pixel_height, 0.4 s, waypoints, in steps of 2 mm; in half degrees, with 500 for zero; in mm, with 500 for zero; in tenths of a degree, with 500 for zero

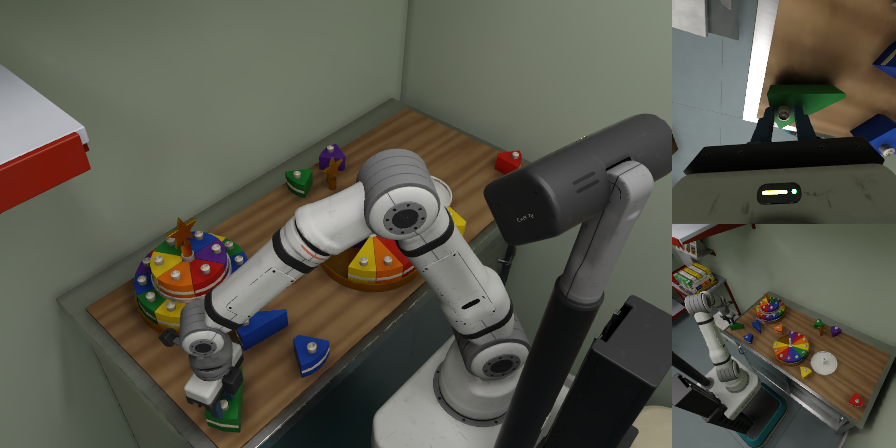R -204 966 568, 0 100 1, 38 -1 92, 29. Base. Camera 1941, 0 68 73, 100 0 0

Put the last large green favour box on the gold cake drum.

R222403486500500500486 B500500500
